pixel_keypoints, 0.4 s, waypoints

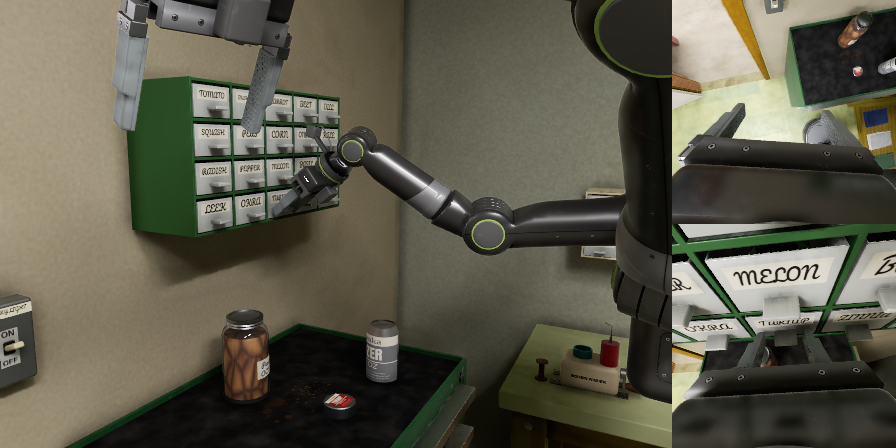R -103 -35 1114, -69 55 47, 48 -14 86, 54. L -121 -94 456, -31 84 44, 71 -10 69, 110. Camera 530, 0 -99 -16

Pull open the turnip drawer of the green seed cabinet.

R489424500444476511457472490 L391129501420341501286331501
